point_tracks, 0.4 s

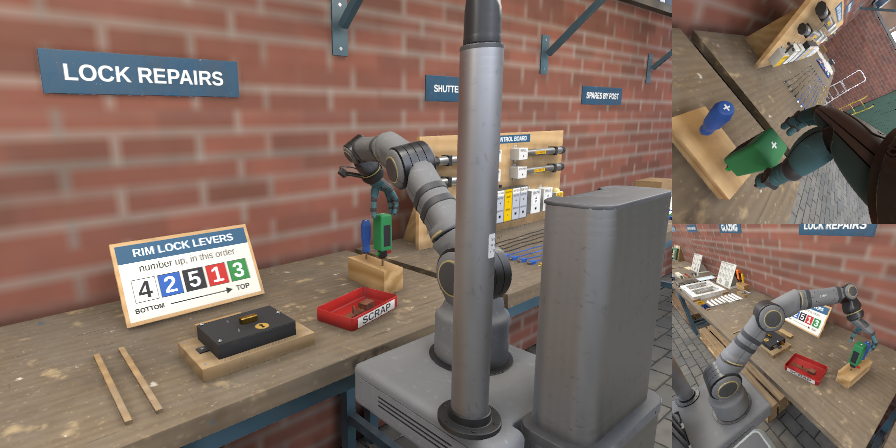R 140 -33 1343, 6 98 17, 74 -15 65, 70, tips 13 -2 105, 20 81 105, 6 80 106. Base. Camera 1352, -3 -98 -20
0: (381.1, 170.6, 1.323)
1: (372.1, 213.7, 1.314)
2: (392.7, 209.6, 1.372)
3: (0.013, -0.002, 0.105)
4: (0.020, 0.081, 0.105)
5: (0.006, 0.080, 0.106)
base: (0.000, 0.000, 0.000)

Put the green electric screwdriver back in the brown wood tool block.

0: (379.5, 153.0, 1.237)
1: (368.5, 199.2, 1.224)
2: (393.3, 195.1, 1.289)
3: (0.013, -0.008, 0.104)
4: (0.020, 0.087, 0.105)
5: (0.006, 0.087, 0.106)
